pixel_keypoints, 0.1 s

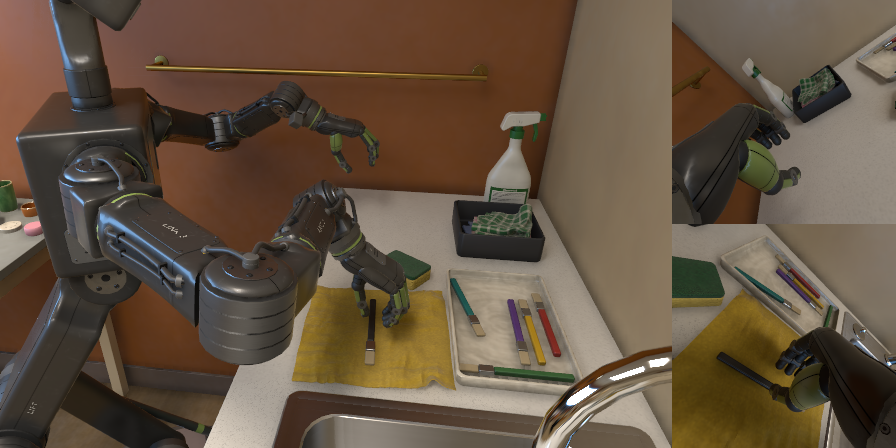R 69 148 857, -6 88 46, 100 9 -4, 20, tips 15 29 125, 21 64 126, 4 64 125, -13 65 122, -27 67 109. L 56 -141 1178, 35 83 44, -94 30 17, 41, tips 15 -19 124, 21 -75 125, 4 -75 125, -13 -76 122, -28 -77 109. Base. Camera 1483, 0 -89 -46

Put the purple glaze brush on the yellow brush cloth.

R562527494540616495567620494t500500500i500499500m500499500r500500500l500499500 L505339500509416501536402500t500500500i500500500m500500500r500500500l500500500 B500500500
